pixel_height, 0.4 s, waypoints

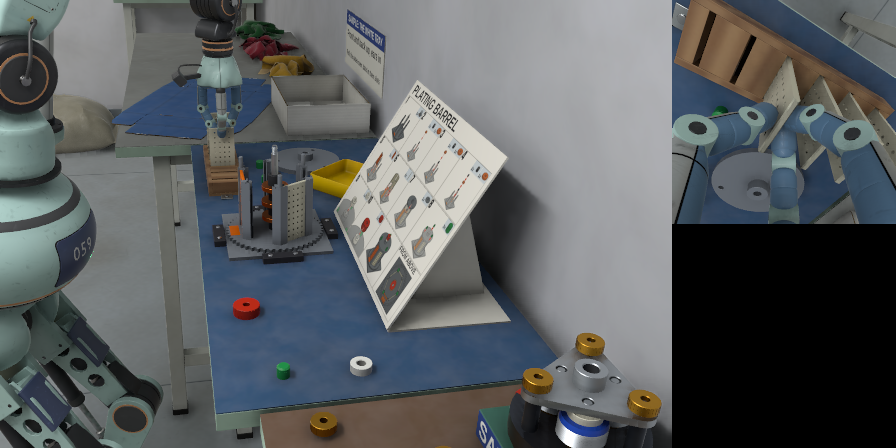R -219 452 1401, 0 100 0, -21 0 98, 3, tips 0 -14 147, 6 3 147, -6 4 147. Base. Camera 556, 1 43 90, 100 -3 0

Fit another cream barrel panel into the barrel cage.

R220117127500500500505t500517491i479488484m519489485 B500500500
